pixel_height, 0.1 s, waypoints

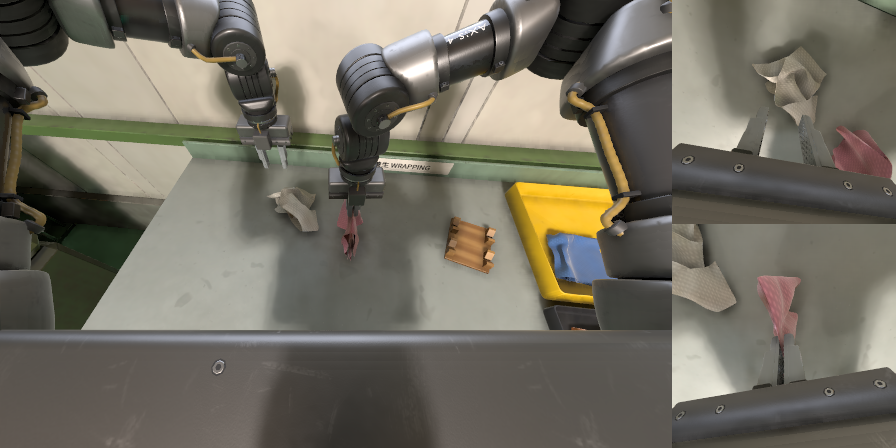R 40 441 314, 0 100 0, 100 0 2, 3. L -158 411 445, 0 100 0, 100 0 -3, 37. Base. Head 0 58. Camera 602, 0 85 53, 100 0 0

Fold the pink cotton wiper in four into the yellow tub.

R352210162500500500500 L276163192500500500500 B504500503 E498499
